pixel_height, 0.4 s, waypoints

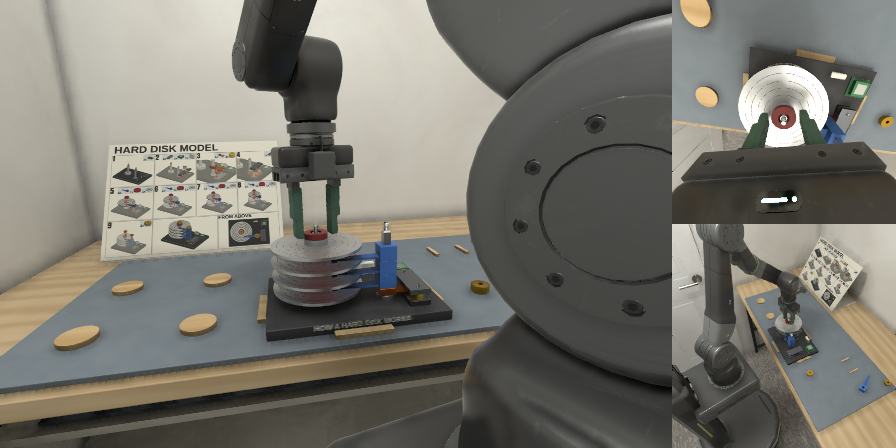R -34 128 493, 0 100 0, 91 0 42, 44. Base. Camera 261, -1 24 97, 100 3 0

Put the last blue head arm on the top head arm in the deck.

R344203165500507500500 B500500500
